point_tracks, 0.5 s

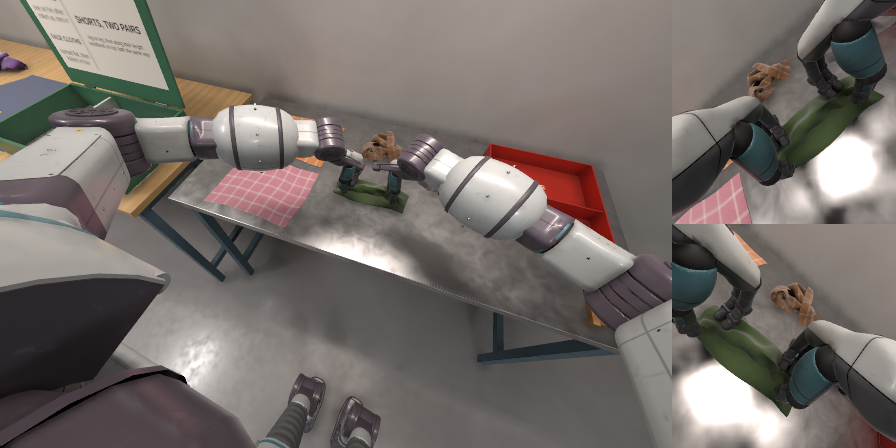R 191 -101 808, -2 65 76, 15 -75 64, 26, tips 21 35 153, 30 81 154, 6 81 154. L 41 -134 829, -7 64 77, -50 64 -58, 28, tips 21 -34 153, 30 -82 154, 6 -82 154. Base. Head 24 57. Camera 672, 0 -54 -84
0: (399.5, 163.5, 0.716)
1: (391.6, 197.9, 0.793)
2: (391.6, 188.8, 0.822)
3: (0.021, 0.035, 0.153)
4: (0.030, 0.081, 0.154)
5: (0.006, 0.081, 0.154)
10: (350.9, 154.6, 0.737)
11: (343.4, 188.1, 0.815)
12: (349.9, 180.6, 0.843)
13: (0.021, -0.034, 0.153)
14: (0.030, -0.082, 0.154)
15: (0.006, -0.082, 0.154)
base: (0.000, 0.000, 0.000)
head: (0.421, 1.001)

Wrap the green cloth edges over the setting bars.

0: (398.9, 166.5, 0.708)
1: (391.0, 201.4, 0.783)
2: (390.9, 191.3, 0.815)
3: (0.021, 0.033, 0.153)
4: (0.030, 0.083, 0.154)
5: (0.006, 0.083, 0.154)
10: (349.8, 157.3, 0.728)
11: (342.1, 191.1, 0.806)
12: (349.0, 183.0, 0.835)
13: (0.021, -0.033, 0.153)
14: (0.030, -0.083, 0.154)
15: (0.006, -0.083, 0.154)
head: (0.420, 1.001)
